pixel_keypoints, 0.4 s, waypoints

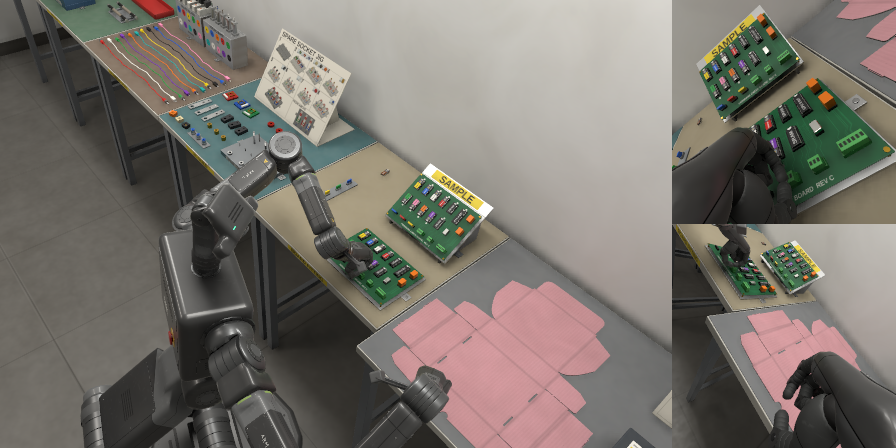R 188 397 1309, -5 71 71, 40 -63 66, 5, tips 18 32 107, 18 61 108, 7 44 75, -10 40 66, -21 39 59. L 69 149 1727, -2 71 70, -74 46 -49, 0, tips 17 -37 105, 20 -49 103, 7 -44 71, -9 -40 63, -21 -39 57. Base. Camera 1346, 5 -71 -70

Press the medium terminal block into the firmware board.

R590718501580769499584751503t500500500i500500500m499499500r500499501l500500500 L525528495519573493525566496t500502501i498490505m500500501r499500502l500500502 B500500500
